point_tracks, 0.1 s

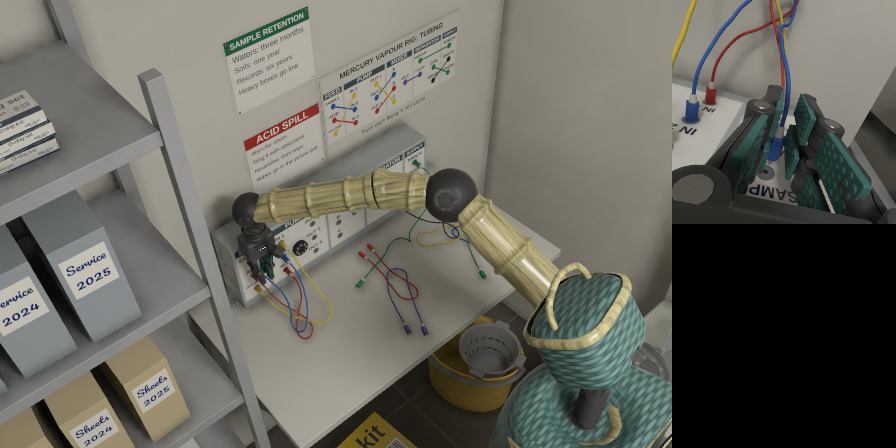R -193 126 1815, 5 68 73, -78 48 -40, 13. Base. Camera 1539, -7 -70 -71
0: (255.4, 240.4, 1.728)
1: (266.8, 267.6, 1.822)
2: (256.4, 274.0, 1.809)
base: (0.000, 0.000, 0.000)

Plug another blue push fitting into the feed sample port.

0: (255.1, 239.8, 1.730)
1: (264.3, 268.1, 1.822)
2: (257.9, 272.0, 1.814)
